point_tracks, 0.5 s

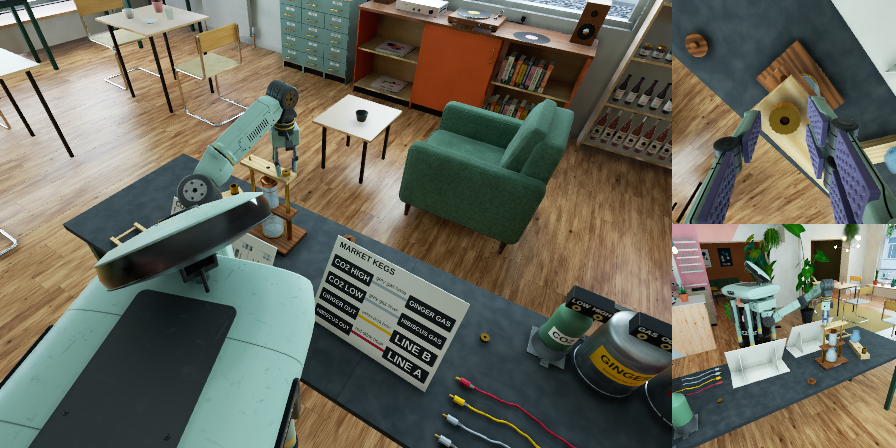R -163 -185 1208, -5 72 69, -95 17 -25, 40. Base. Camera 1073, 5 -72 -69
0: (283.4, 133.8, 1.126)
1: (294.1, 165.2, 1.216)
2: (275.9, 167.6, 1.201)
base: (0.000, 0.000, 0.000)

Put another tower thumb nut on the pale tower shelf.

0: (283.2, 128.7, 1.114)
1: (294.0, 160.9, 1.204)
2: (275.6, 163.2, 1.189)
